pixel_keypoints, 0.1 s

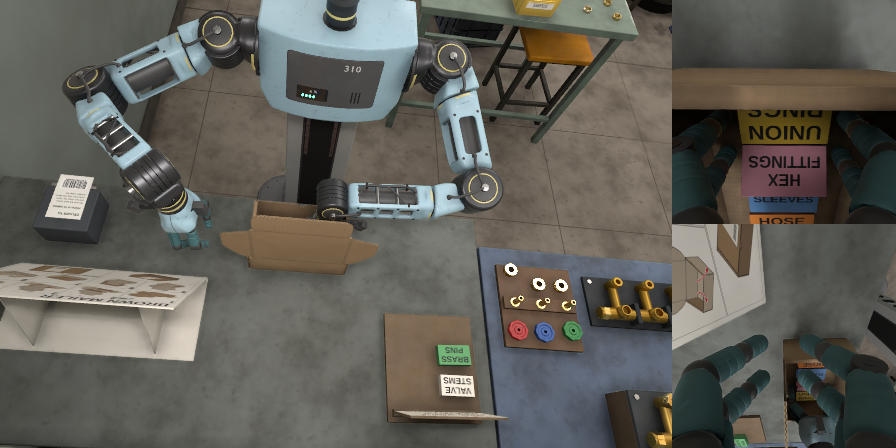R -285 18 943, 6 44 90, 4 -90 44, 26, tips 18 -21 131, 19 21 131, -19 21 131, -19 -21 131. L -33 48 1145, -12 45 89, -3 89 -46, 90, tips 19 53 131, 19 -53 131, -19 -53 131, -19 53 131. Base. Camera 1062, 12 -45 -89

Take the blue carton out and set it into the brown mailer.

R340470500358529499363495502t500500500i500501499m500501500r500500500 L476492497471558495473494499t500500500i500499500m500499500r500500500 B500500500
